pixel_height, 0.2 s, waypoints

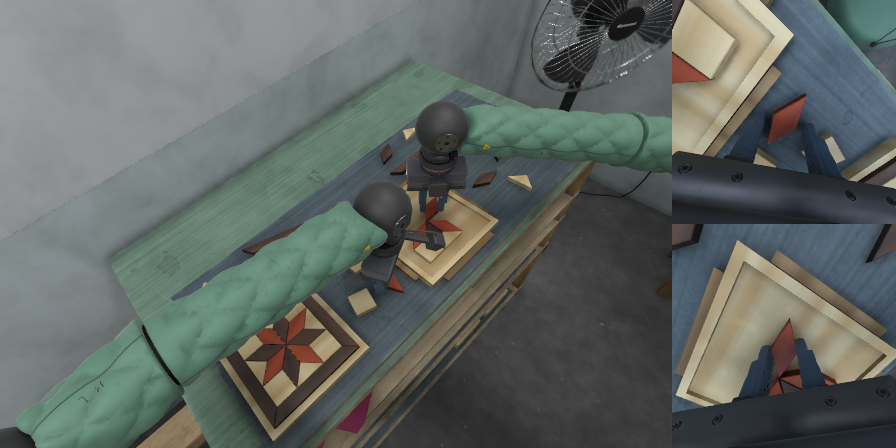R 129 621 506, 0 100 0, 100 0 -6, 28. L 15 631 342, 0 100 0, -36 0 -93, 45. Camera 668, -10 79 60, 99 13 0

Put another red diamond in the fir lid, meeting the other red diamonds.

R431204047500501500515 L384276038500500500474
